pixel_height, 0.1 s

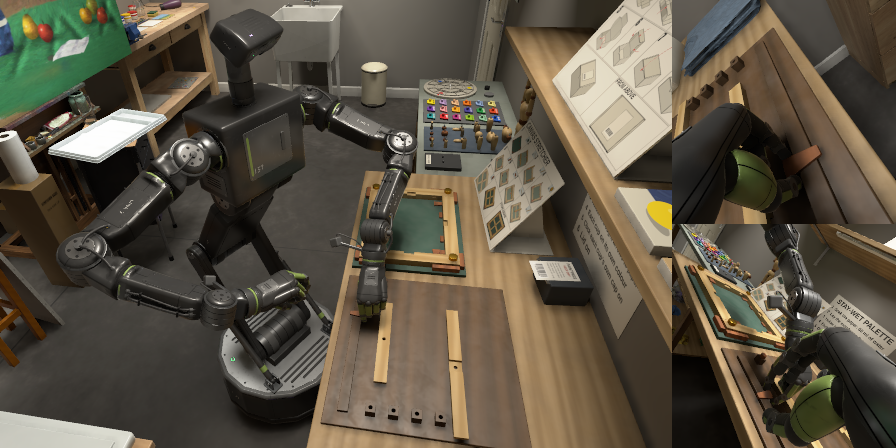R -121 774 717, 38 86 34, 65 -51 57, 36, tips 15 22 124, 24 72 125, 6 72 125, -10 40 66, -22 39 59. L 52 901 772, 0 100 1, 14 -1 99, 8, tips 15 -31 125, 15 -65 126, 7 -43 68, -10 -41 61, -21 -40 55. Base. Camera 926, -2 61 79, 100 3 0

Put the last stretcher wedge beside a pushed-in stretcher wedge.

R294296151500500500499t500500500i500500500m500501500r500500500l500500500 L364310030500500500492t501494498i501506499m500500500r500500500l500500500 B500500500
